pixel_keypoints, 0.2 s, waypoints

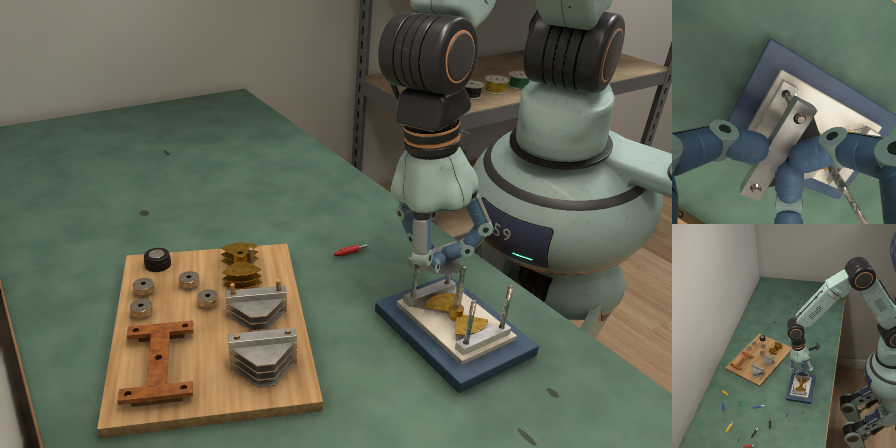R 121 44 738, 12 84 53, 53 39 -75, 10, tips 0 -19 133, 10 7 130, -4 6 132. Base. Camera 497, 3 -86 -52

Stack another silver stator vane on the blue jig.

R595428505594554499605565509t500505498i499498499m503495497 B500500500
